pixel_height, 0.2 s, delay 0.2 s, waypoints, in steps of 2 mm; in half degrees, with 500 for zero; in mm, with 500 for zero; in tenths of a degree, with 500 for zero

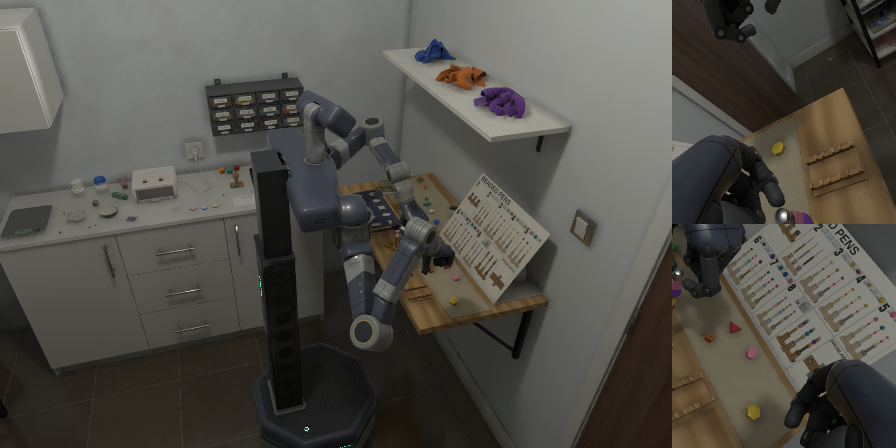R 294 996 1196, 0 100 0, 70 0 72, 13, tips 17 27 106, 18 66 108, 6 43 74, -10 40 66, -21 39 59. L 256 1048 1419, -1 100 0, -52 -1 85, 8, tips 19 -31 106, 18 -64 108, 6 -44 69, -10 -40 61, -22 -40 55. Base. Camera 2062, 0 57 82, 100 0 0

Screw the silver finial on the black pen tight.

R431269533500500500500i500500500m500500500r500500500l500500500 L409239507500482500501t498501500i500500501m500500504r500500503l501501504 B500500500
